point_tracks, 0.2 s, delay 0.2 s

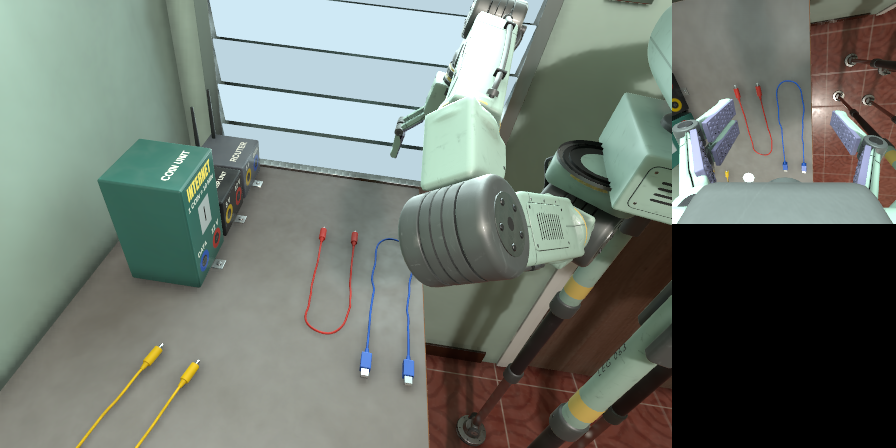R 164 -117 743, -23 68 70, 94 34 -3, 106. Base. Camera 597, 8 -75 -65
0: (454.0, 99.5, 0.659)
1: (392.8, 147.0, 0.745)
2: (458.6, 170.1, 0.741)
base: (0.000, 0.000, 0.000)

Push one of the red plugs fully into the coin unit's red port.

0: (406.5, 145.6, 0.693)
1: (361.4, 186.8, 0.775)
2: (396.7, 199.9, 0.783)
